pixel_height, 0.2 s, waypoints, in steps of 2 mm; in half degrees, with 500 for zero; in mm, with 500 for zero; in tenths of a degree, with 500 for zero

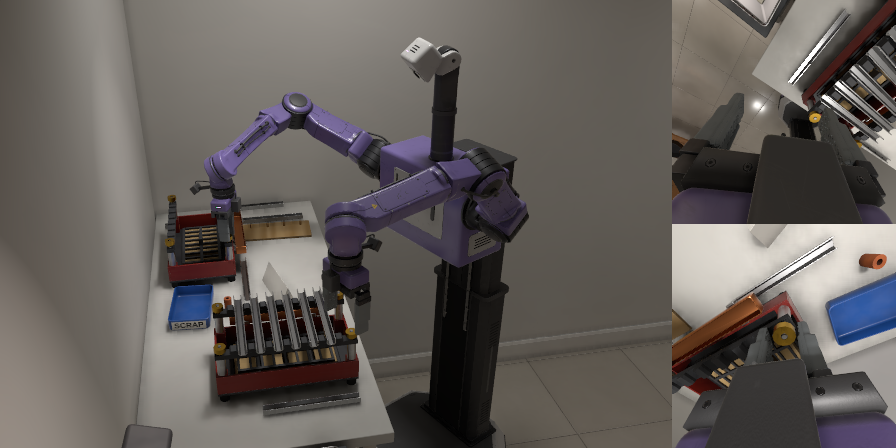R -324 938 1748, 0 100 0, -16 0 -99, 34. L 12 813 1159, 0 100 0, -59 0 81, 94. Base. Camera 1975, 0 46 89, 100 1 0

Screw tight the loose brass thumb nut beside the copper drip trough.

R226233518500500500500 L345314581 B500500500
